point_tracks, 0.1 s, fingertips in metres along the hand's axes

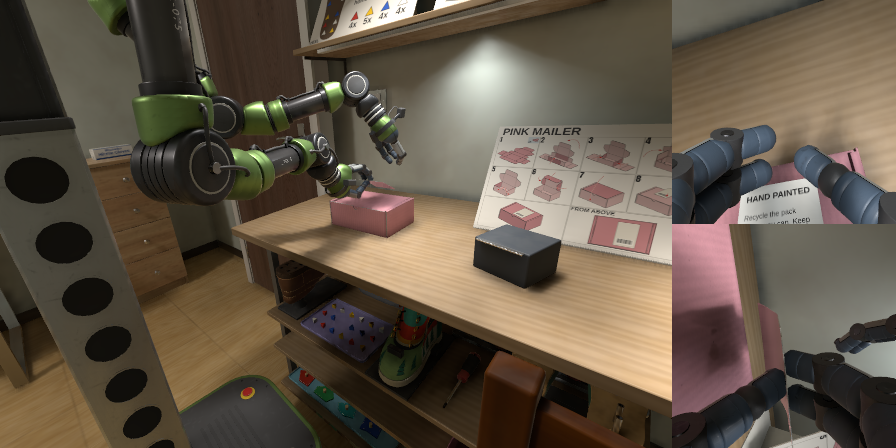R 87 -126 907, 67 -11 73, 6 -98 -21, 0, tips 0 -6 145, 12 7 146, -12 7 146. L 178 -196 941, 41 55 72, 53 50 -68, 11, tips 0 15 145, 12 -13 146, -12 -14 146. Base. Camera 1147, -9 -93 -36
0: (337.2, 180.3, 0.819)
1: (364.6, 183.2, 0.909)
2: (365.1, 176.3, 0.905)
3 thumb: (0.000, -0.006, 0.145)
4 index: (0.012, 0.007, 0.146)
5 middle: (-0.012, 0.007, 0.146)
10: (381.9, 127.0, 0.854)
11: (397.5, 159.7, 0.930)
12: (390.7, 156.0, 0.951)
13 thumb: (0.000, 0.015, 0.145)
14 index: (0.012, -0.013, 0.146)
15 middle: (-0.012, -0.014, 0.146)
base: (0.000, 0.000, 0.000)

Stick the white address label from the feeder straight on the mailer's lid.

0: (337.6, 191.4, 0.829)
1: (364.4, 193.1, 0.919)
2: (365.0, 186.3, 0.915)
3 thumb: (0.000, 0.004, 0.140)
4 index: (0.012, -0.003, 0.142)
5 middle: (-0.012, -0.003, 0.141)
10: (381.5, 127.4, 0.871)
11: (394.7, 163.0, 0.940)
12: (386.2, 161.1, 0.961)
13 thumb: (0.000, 0.016, 0.145)
14 index: (0.012, -0.014, 0.146)
